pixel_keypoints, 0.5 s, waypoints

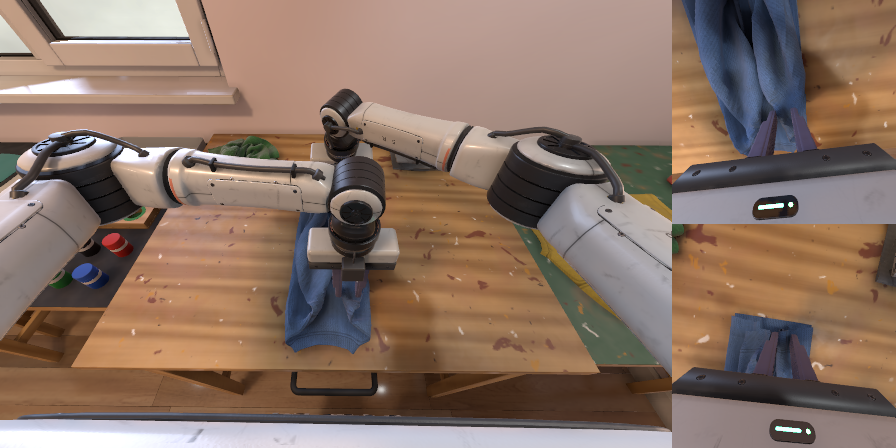R 13 -84 655, 1 41 91, 100 1 -1, 22. L 24 127 475, 0 64 77, 100 1 -1, 26. Base. Camera 1306, 0 -63 -77

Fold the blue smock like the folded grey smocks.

R512380404499432420519431421 L499516377515576403485578398 B500500500
